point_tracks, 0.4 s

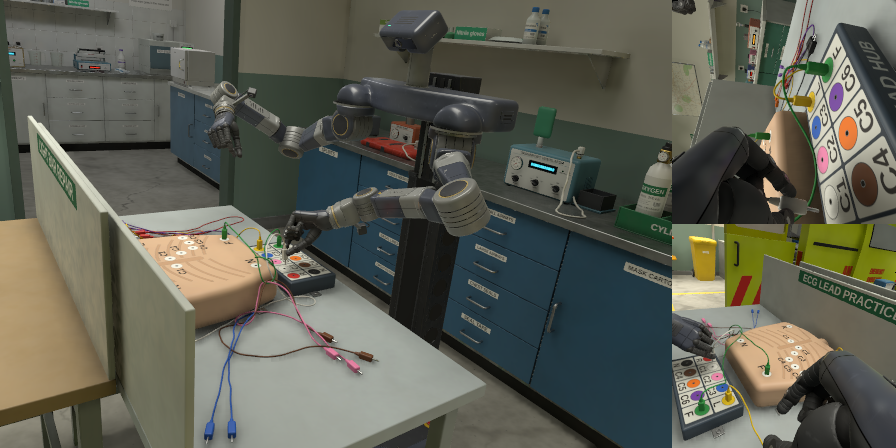R -296 -211 1540, 35 93 1, -23 9 -97, 11, tips 15 28 124, 15 65 125, 7 44 74, -10 40 66, -21 39 59. L -122 66 1310, -61 77 -19, 73 45 -50, 0, tips 6 -35 123, 17 -55 126, 6 -45 63, -10 -43 56, -22 -42 51. Base. Camera 590, 10 -94 -33
0: (221.0, 114.2, 1.539)
1: (237.6, 152.2, 1.555)
2: (233.2, 151.8, 1.524)
3: (0.015, 0.028, 0.124)
4: (0.015, 0.065, 0.125)
5: (0.007, 0.044, 0.074)
6: (-0.010, 0.040, 0.066)
7: (-0.021, 0.039, 0.059)
10: (315.7, 212.8, 1.333)
11: (289.3, 251.2, 1.305)
12: (283.8, 247.4, 1.315)
13: (0.006, -0.035, 0.123)
14: (0.017, -0.055, 0.126)
15: (0.006, -0.045, 0.063)
16: (-0.010, -0.043, 0.056)
17: (-0.022, -0.042, 0.051)
base: (0.000, 0.000, 0.000)

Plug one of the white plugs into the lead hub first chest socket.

0: (221.0, 114.2, 1.539)
1: (237.6, 152.2, 1.555)
2: (233.1, 151.8, 1.524)
10: (319.6, 215.5, 1.323)
11: (289.7, 252.2, 1.308)
12: (284.6, 247.4, 1.316)
13: (0.012, -0.046, 0.120)
14: (0.018, -0.043, 0.121)
15: (0.006, -0.044, 0.063)
